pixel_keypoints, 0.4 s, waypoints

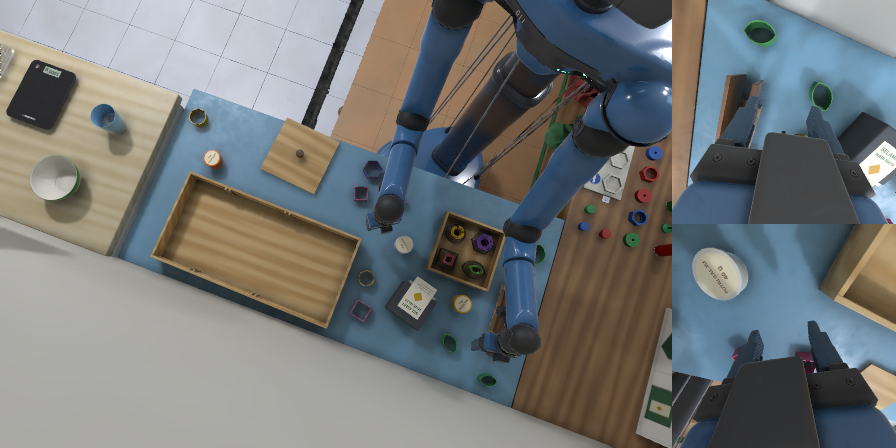R 141 -1 1299, -1 18 98, -97 22 -5, 63. L 454 374 1205, -6 39 92, -98 -20 2, 68. Base. Camera 1371, 0 -15 -99

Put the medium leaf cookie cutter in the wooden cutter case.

R547487500555494500530502500 L672721519640721517669727517 B500500500
